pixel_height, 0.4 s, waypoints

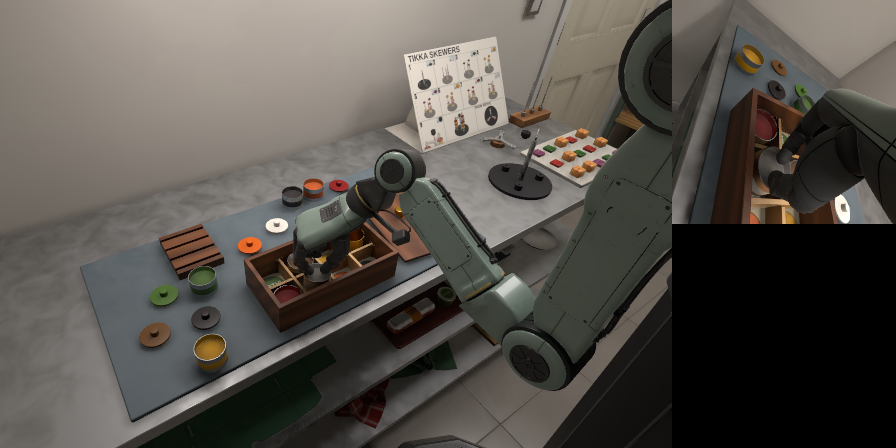R -6 616 608, -7 99 13, -98 -4 -17, 2, tips 21 41 146, 22 72 147, 8 52 87, -13 49 78. Base. Camera 704, 3 64 77, 100 -5 0

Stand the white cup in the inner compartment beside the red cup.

R316275065500500500498t502521493i504479492m500500497r500500497 B500500501
